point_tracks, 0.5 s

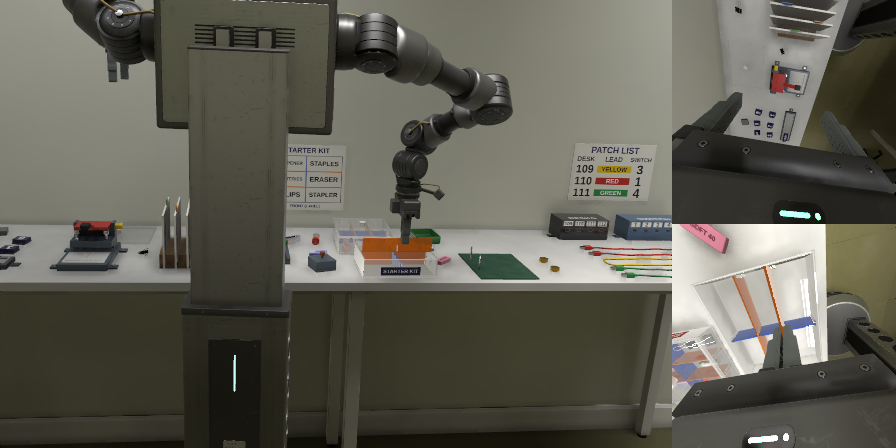R 190 42 1889, -4 96 27, 14 27 -95, 1. L -577 -393 1819, -4 96 26, 5 27 -96, 110. Base. Camera 1431, 4 -96 -27
0: (406.8, 196.0, 1.857)
1: (402.9, 237.2, 1.900)
2: (404.7, 239.4, 1.879)
10: (116.0, 28.3, 1.788)
11: (111.5, 76.6, 1.757)
12: (124.0, 73.8, 1.882)
base: (0.000, 0.000, 0.000)

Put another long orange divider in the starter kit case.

0: (406.3, 200.9, 1.861)
1: (402.4, 241.9, 1.903)
2: (404.1, 244.1, 1.884)
10: (116.1, 28.3, 1.788)
11: (111.5, 76.6, 1.757)
12: (124.0, 73.8, 1.882)
